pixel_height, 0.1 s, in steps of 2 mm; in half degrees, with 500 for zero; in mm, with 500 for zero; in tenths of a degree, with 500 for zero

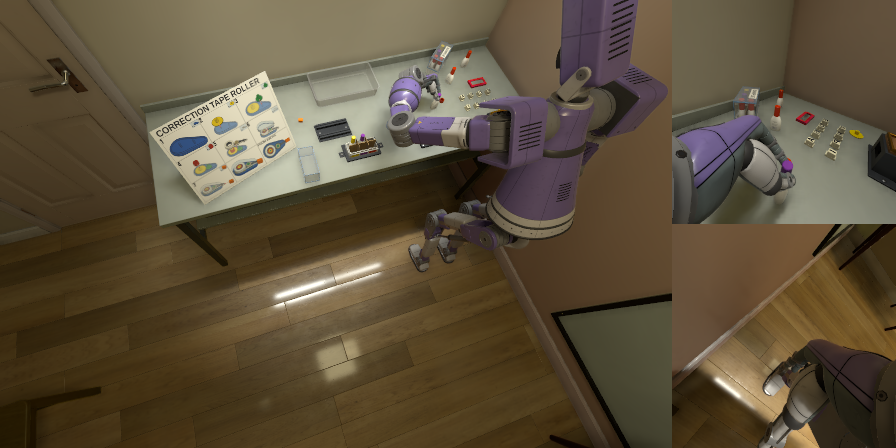R 920 1507 726, -33 86 40, 27 49 -83, 96, tips 15 -12 123, 21 106 124, 4 106 125, -13 107 122. L 504 1043 1039, 61 76 -23, -35 0 -94, 4, tips 15 -33 125, 16 -61 126, 6 -44 70, -10 -41 61. Base. Camera 1917, 5 93 37, 100 -5 0

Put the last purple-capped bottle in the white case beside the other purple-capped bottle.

R489206205t500500500m500500500r500500500 L438094439500500500496t500496499i500504499m500500500 B500500500
